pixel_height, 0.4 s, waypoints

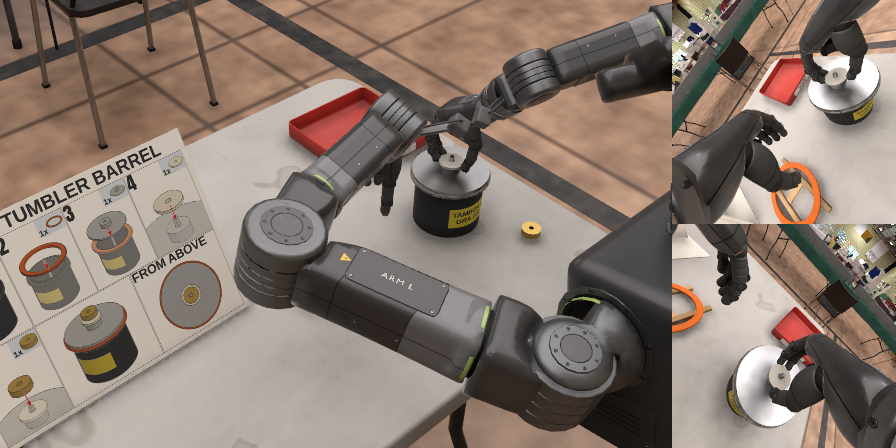R 200 933 1238, -2 100 2, -78 -3 63, 35, tips 15 21 125, 24 72 125, 6 71 125, -9 40 59, -21 40 53. L 74 914 1123, -1 100 -3, 20 -3 -98, 60, tips 15 -9 125, 21 -84 125, 4 -85 125, -13 -85 122, -27 -87 109. Base. Camera 1062, 0 66 75, 100 -1 0

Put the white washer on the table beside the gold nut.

R453147151500500500485t500512497i499494499m500495499r499501498l500500499 L379191148500500500499t500500500i500500499r500500500 B500500500
